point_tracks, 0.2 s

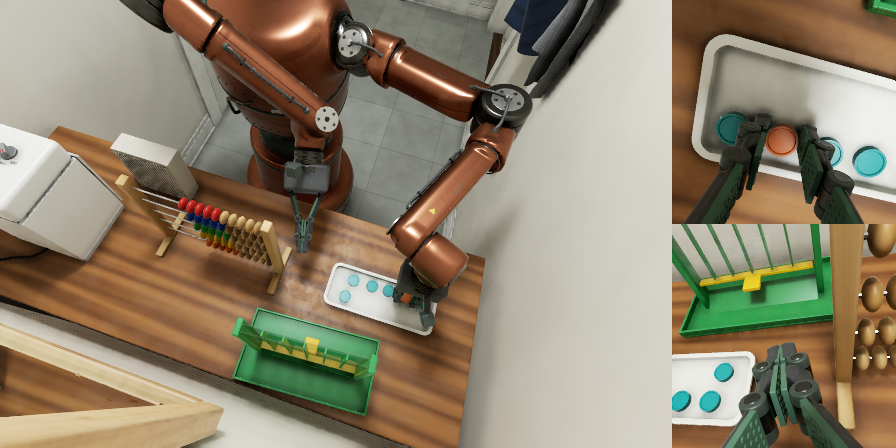R -75 46 800, -8 98 15, -100 -8 -1, 0. L 170 180 856, -4 43 90, -95 -30 9, 28. Camera 867, 4 -43 -90
0: (305.4, 190.5, 0.782)
1: (306.2, 243.8, 0.800)
2: (297.4, 243.1, 0.800)
10: (418.0, 283.7, 0.748)
11: (395.6, 294.3, 0.858)
12: (414.9, 300.5, 0.854)

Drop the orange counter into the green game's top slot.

0: (305.3, 190.6, 0.782)
1: (306.2, 243.9, 0.800)
2: (297.3, 243.2, 0.800)
10: (420.3, 281.0, 0.729)
11: (399.1, 293.2, 0.839)
12: (414.6, 298.3, 0.835)
